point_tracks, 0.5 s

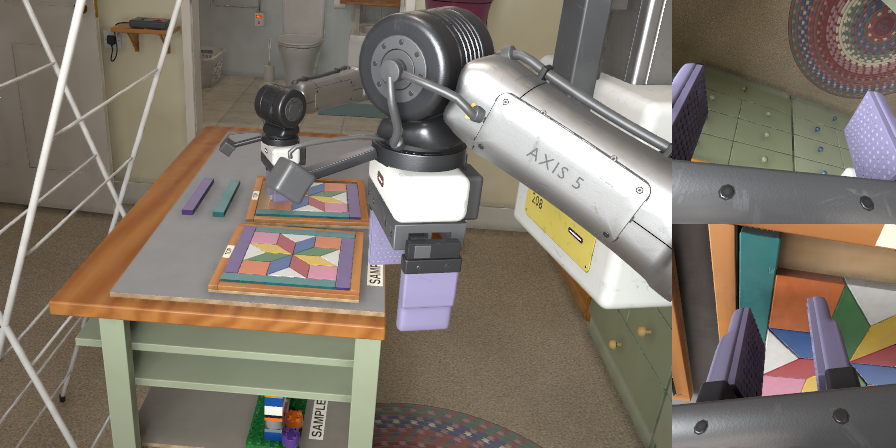R -111 -63 1340, -4 91 41, -34 -40 85, 32. L 56 44 550, -4 91 41, -16 -41 90, 94. Base. Camera 1419, 5 -91 -41
0: (279.3, 131.9, 1.291)
1: (282.2, 195.7, 1.318)
2: (275.1, 186.2, 1.362)
10: (419.1, 134.4, 0.500)
11: (388.7, 246.5, 0.601)
12: (424.4, 315.8, 0.498)
base: (0.000, 0.000, 0.000)

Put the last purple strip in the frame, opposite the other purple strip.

0: (250.4, 125.4, 1.313)
1: (258.0, 187.7, 1.344)
2: (243.2, 180.0, 1.379)
10: (419.2, 134.1, 0.500)
11: (388.7, 246.3, 0.600)
12: (424.4, 315.6, 0.498)
